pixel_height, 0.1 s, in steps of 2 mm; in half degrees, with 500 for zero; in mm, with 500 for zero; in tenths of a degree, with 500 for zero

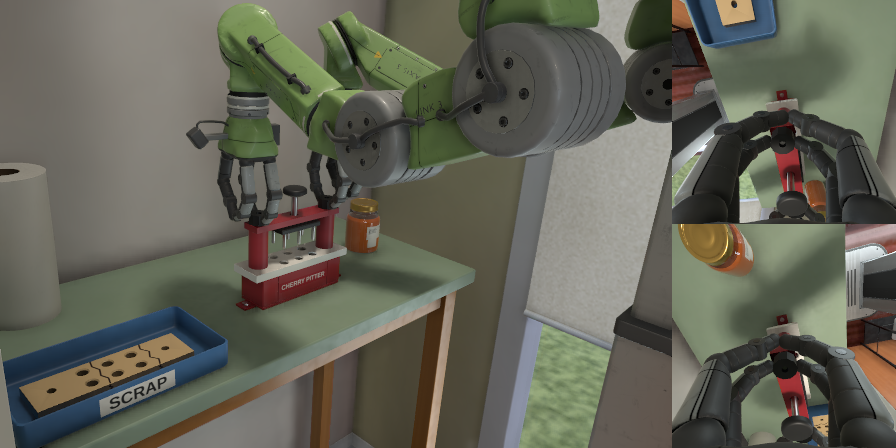R 16 285 953, 0 100 0, 55 0 -83, 0, tips 18 -11 142, 18 3 139, -18 20 146, -18 -19 145. L -117 285 832, 0 100 0, -57 0 82, 0, tips 18 10 142, 18 -2 139, -18 -21 146, -18 19 146. Base. Camera 1246, 2 33 94, 100 -6 0

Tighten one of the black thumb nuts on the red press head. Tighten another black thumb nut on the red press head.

R336196481500542500525t500490503i500514506m500493497r500505498 L246212481500541501526t500513504i500482506m500502499r500498499 B500500500
